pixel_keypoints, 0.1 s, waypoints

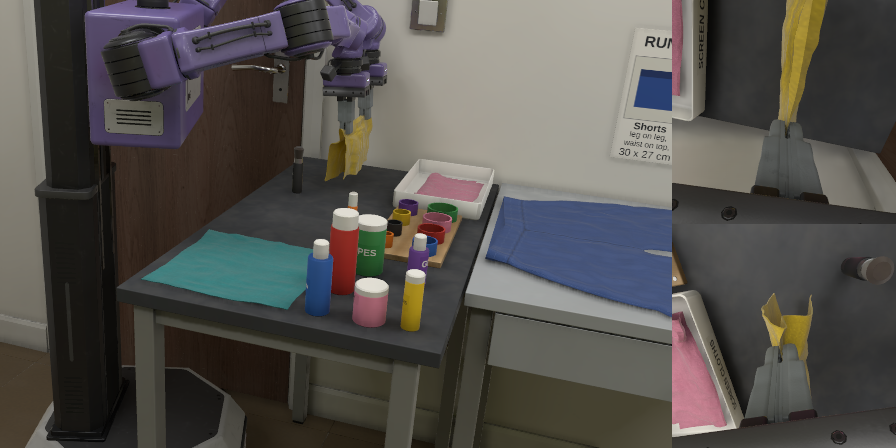R 23 -214 1664, 0 95 32, -96 -9 26, 2. L 71 -269 1822, 0 95 32, -96 -9 26, 2. Base. Camera 517, 7 -94 -34

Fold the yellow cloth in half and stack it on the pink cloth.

R520269494523350494517350493 L540255495535329494540330495 B500500500
